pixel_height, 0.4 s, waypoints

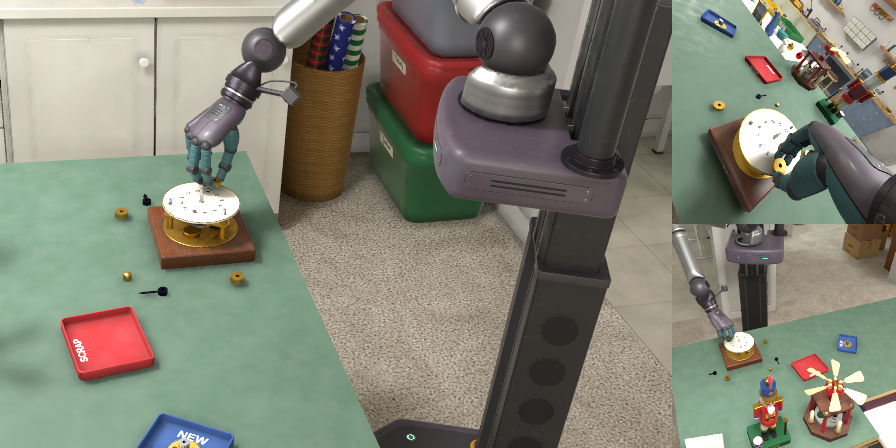R -120 880 1493, 0 100 0, -70 0 -72, 14, tips 14 31 124, 24 60 126, 6 60 125, -10 41 64, -21 40 58. Base. Camera 977, 6 54 84, 99 -11 0

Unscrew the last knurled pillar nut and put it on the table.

R213177098500396500486t503515496i498490497m500493497r500500495l501500497 B500500500
